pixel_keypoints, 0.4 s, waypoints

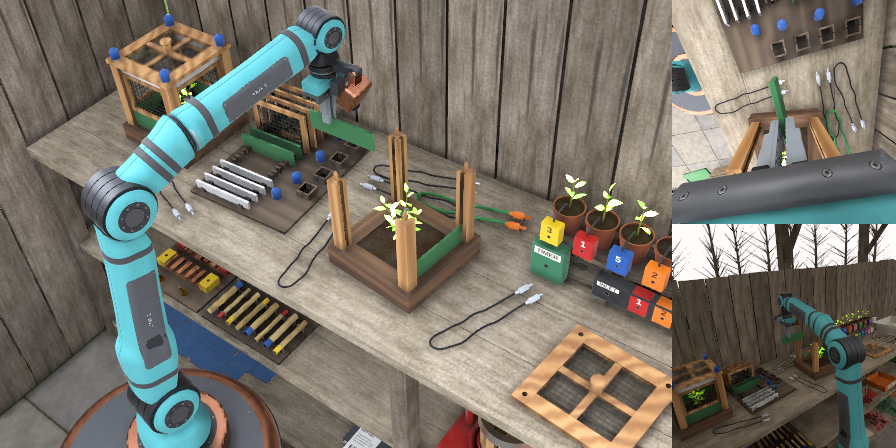R -16 -247 1927, 8 72 69, 60 -59 54, 7. Base. Camera 2298, -9 -72 -69

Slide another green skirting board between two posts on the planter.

R523270418524345423530338421 B500500500
